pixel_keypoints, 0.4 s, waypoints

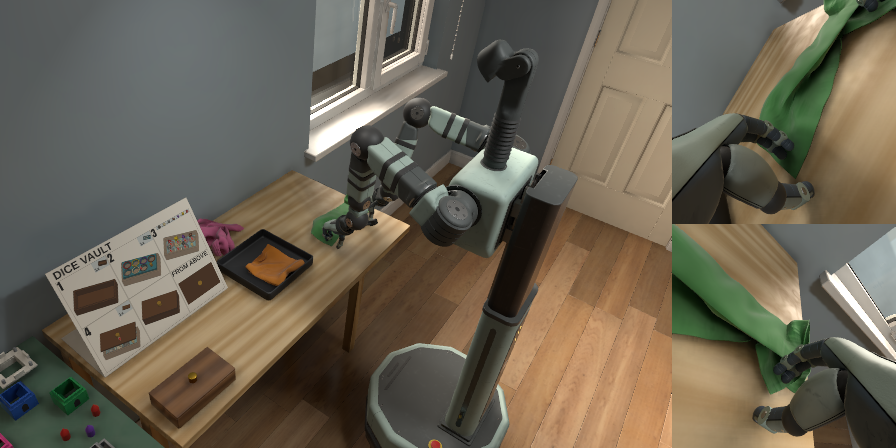R 107 -31 1964, -10 76 64, -45 -61 66, 37, tips 13 15 105, 20 64 105, 5 65 106, -8 34 56. L -8 60 1834, -11 76 64, 63 55 -54, 37, tips 13 -15 104, 20 -64 105, 6 -64 105, -8 -34 56. Base. Camera 1194, 8 -78 -62

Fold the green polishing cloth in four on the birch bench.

R533448501532494501525480501t500500500i500500500m500500500r500500499 L501486502501532503492521500t500499500i500499500m500499500r500500500 B500500500
